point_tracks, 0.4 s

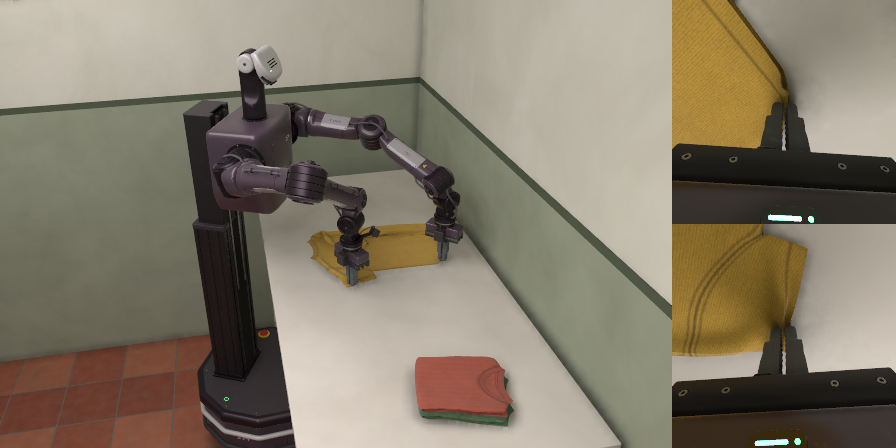R 49 174 1866, 3 87 50, 62 37 -69, 4. L 346 104 1976, 3 87 49, 85 24 -48, 3. Base. Camera 1087, -2 -87 -49
0: (350.5, 246.6, 1.806)
1: (348.6, 278.1, 1.874)
2: (353.5, 281.5, 1.858)
10: (443.7, 222.8, 1.917)
11: (444.8, 255.9, 1.970)
12: (438.2, 254.0, 1.981)
base: (0.000, 0.000, 0.000)

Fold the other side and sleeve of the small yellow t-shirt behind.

0: (351.3, 244.6, 1.805)
1: (348.2, 276.1, 1.873)
2: (353.4, 279.8, 1.855)
10: (443.9, 222.4, 1.917)
11: (445.2, 255.6, 1.970)
12: (438.0, 253.4, 1.982)
